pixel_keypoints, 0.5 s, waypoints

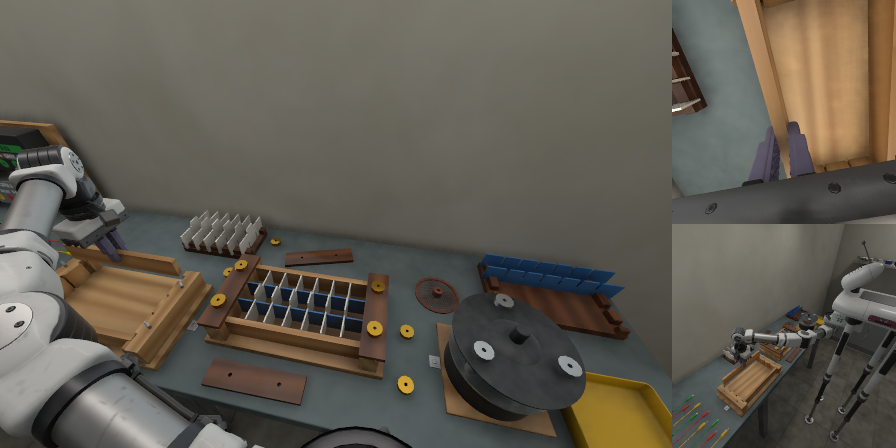R -509 71 597, 0 78 62, -19 61 -77, 11. Base. Camera 1410, 0 -78 -63

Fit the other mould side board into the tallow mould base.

R261497532293550521286559536 B500500500
